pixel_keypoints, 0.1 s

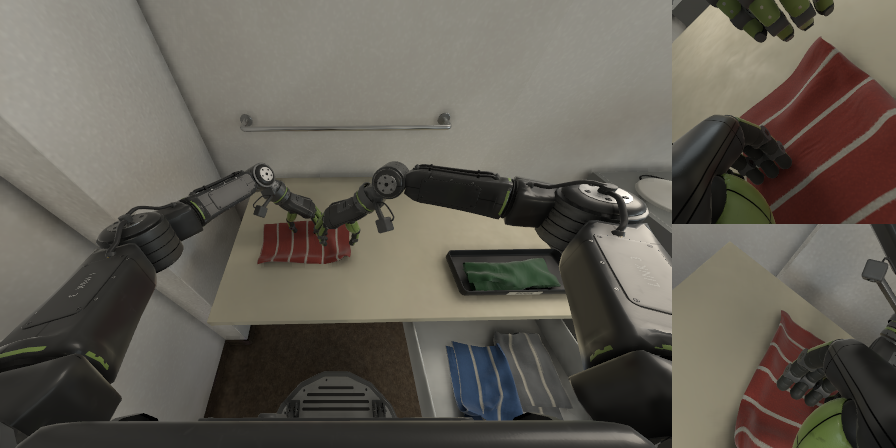R 6 45 596, -1 66 75, -100 -4 2, 57, tips 15 11 124, 21 83 125, 4 83 125, -13 83 122, -28 85 109. L -100 18 732, 0 67 75, -100 0 0, 51, tips 15 -14 124, 21 -80 125, 4 -80 125, -12 -81 122, -27 -82 109. Base. Head 0 49. Camera 1359, 0 -66 -75

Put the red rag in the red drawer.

R502477500517525500486523500t500500500i500501500m500500500r500500500 L465467502460508502478508502t500494500i500505500m500504500r500505500l500504500 B500500500
